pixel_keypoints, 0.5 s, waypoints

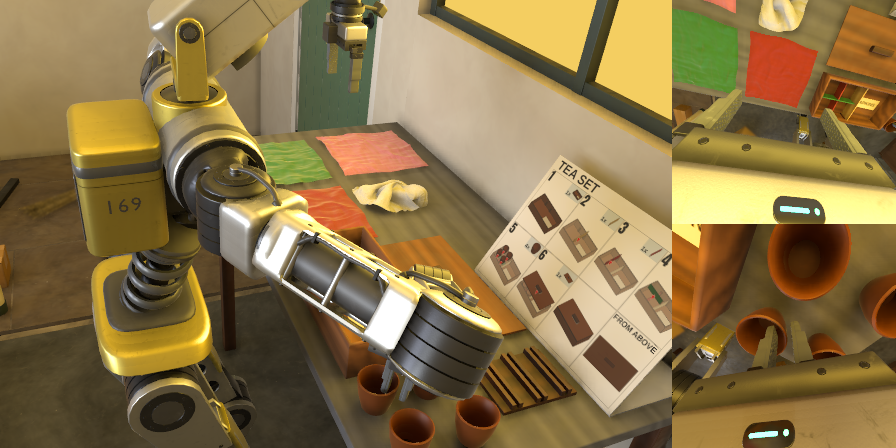R 95 260 998, -16 81 56, 90 35 -25, 20. L 13 -312 1336, -7 84 54, 37 52 -77, 110. Base. Camera 803, 7 -84 -53

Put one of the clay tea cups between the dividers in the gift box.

R576662500550737499567748502 L509194500517296500494265500 B500500499
